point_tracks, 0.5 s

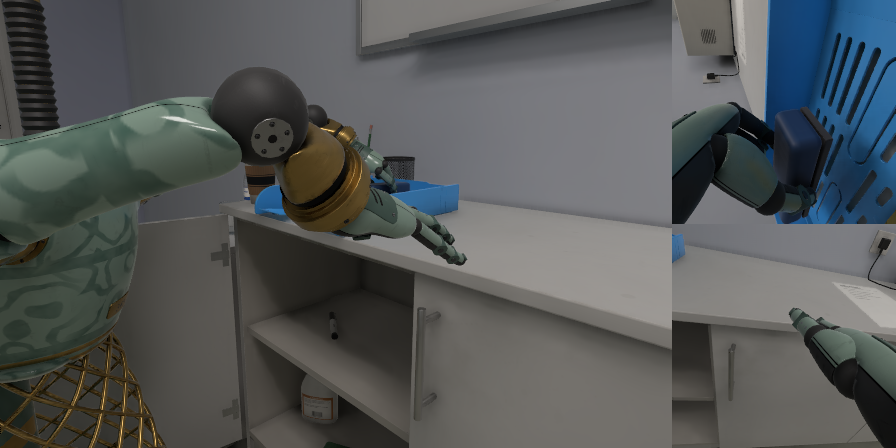R 31 44 403, -9 70 70, 97 -9 22, 24, tips 47 87 63, 23 120 81, 4 127 88. L 100 -71 874, 48 63 61, -70 -15 70, 23, tips 12 -13 104, 12 -60 105, 5 -38 53. Camera 508, -1 -98 -22
0: (391.2, 168.5, 0.319)
1: (345.0, 272.0, 0.398)
2: (389.2, 266.6, 0.408)
3: (0.047, 0.087, 0.063)
4: (0.023, 0.120, 0.081)
5: (0.004, 0.127, 0.088)
10: (357.8, 144.7, 0.801)
11: (375.7, 187.4, 0.889)
12: (392.2, 189.4, 0.859)
13: (0.012, -0.013, 0.104)
14: (0.012, -0.060, 0.105)
15: (0.005, -0.038, 0.053)

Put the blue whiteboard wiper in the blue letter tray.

0: (391.8, 169.0, 0.319)
1: (345.1, 272.4, 0.398)
2: (389.9, 266.9, 0.408)
5: (0.004, 0.130, 0.085)
10: (368.8, 160.4, 0.826)
11: (388.6, 200.3, 0.909)
12: (399.1, 201.9, 0.889)
13: (0.013, -0.026, 0.103)
14: (0.014, -0.047, 0.102)
15: (0.005, -0.038, 0.052)
